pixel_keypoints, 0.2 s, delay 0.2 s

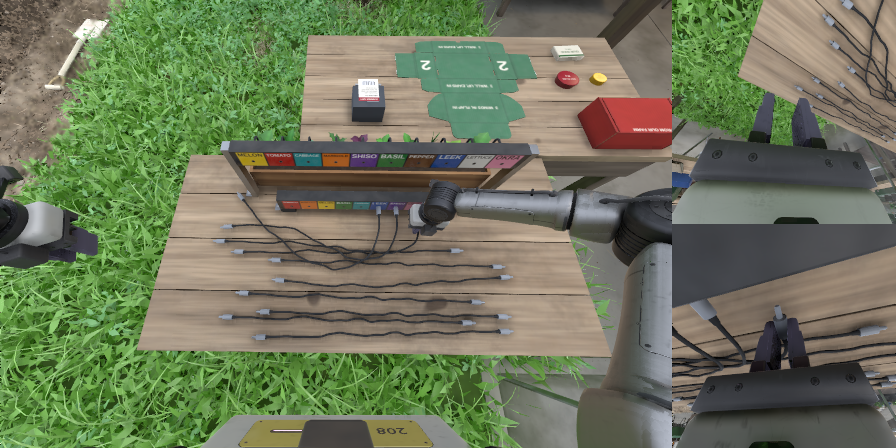R 252 9 731, 0 36 93, 100 7 -3, 12. L -450 40 419, 0 36 93, 94 -32 12, 25. Base. Head 0 69. Camera 739, 0 -36 -93

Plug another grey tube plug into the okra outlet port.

R592468508575494506582494508 L151495501 B500500500 E500500
